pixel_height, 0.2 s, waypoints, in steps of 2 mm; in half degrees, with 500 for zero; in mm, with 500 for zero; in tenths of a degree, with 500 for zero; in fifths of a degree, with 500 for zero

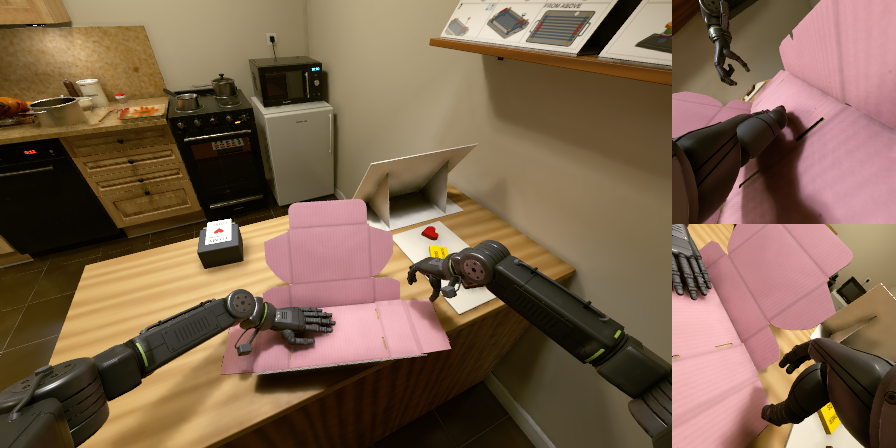R 217 555 425, -1 100 -1, -54 0 84, 52, tips 13 8 105, 20 72 106, 5 72 105, -8 34 55, -17 33 50. L -90 675 358, 21 98 4, -96 22 -15, 37, tips 48 -77 62, 23 -122 80, 4 -131 83, -15 -128 74, -34 -104 71. Base. Head -4 39. Camera 1485, 0 63 78, 100 0 0

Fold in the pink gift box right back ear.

R408281450501502499503t500498500i500500500m500501500r500501500l500500500 L300339403499500503485t500500500i500496493m503514512r500504506l500500500 B500500500
